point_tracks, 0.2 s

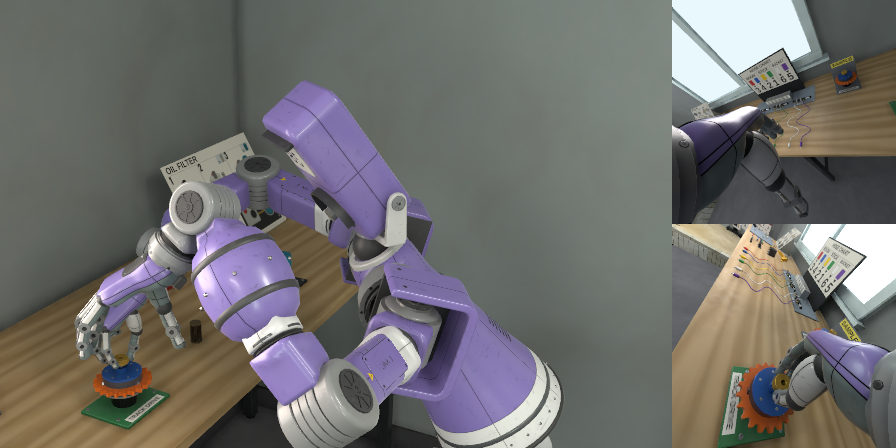R -415 258 1609, -1 93 36, -80 21 -56, 20, tips 14 29 124, 24 63 126, 6 65 125, -10 43 56. L -272 158 1122, -1 93 36, 100 -1 7, 96, tips 15 12 123, 21 -106 124, 4 -106 125, -13 -107 122. Base. Camera 933, 1 -93 -36
0: (114.5, 300.7, 1.566)
1: (129.7, 353.5, 1.621)
2: (110.1, 359.7, 1.598)
3: (0.014, 0.029, 0.124)
4: (0.024, 0.063, 0.126)
5: (0.006, 0.065, 0.125)
6: (-0.010, 0.043, 0.056)
10: (126.4, 259.1, 1.079)
11: (176.8, 339.8, 1.126)
12: (89.4, 341.6, 1.118)
13: (0.015, 0.012, 0.123)
14: (0.021, -0.106, 0.124)
15: (0.004, -0.106, 0.125)
16: (-0.013, -0.107, 0.122)
base: (0.000, 0.000, 0.000)

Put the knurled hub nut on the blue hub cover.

0: (115.2, 301.0, 1.567)
1: (127.3, 356.1, 1.613)
2: (113.7, 357.7, 1.607)
3: (0.018, 0.046, 0.119)
4: (0.022, 0.052, 0.123)
5: (0.006, 0.057, 0.122)
10: (126.4, 259.3, 1.079)
11: (176.8, 339.9, 1.126)
12: (89.5, 341.8, 1.118)
